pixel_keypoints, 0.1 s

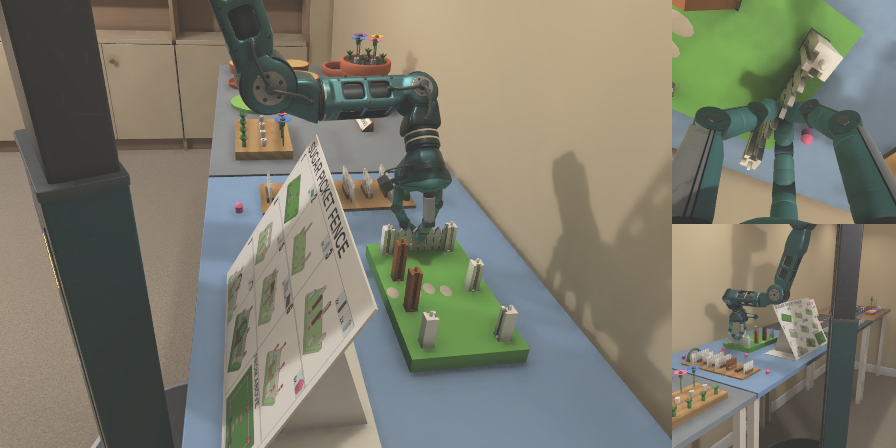R 152 11 954, 1 88 48, -16 -47 87, 5, tips 0 -14 152, 7 4 151, -8 5 150. Base. Camera 559, 5 -86 -51

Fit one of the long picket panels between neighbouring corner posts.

R585415498584510495579499500t500496500i505503500m496502500 B500500500
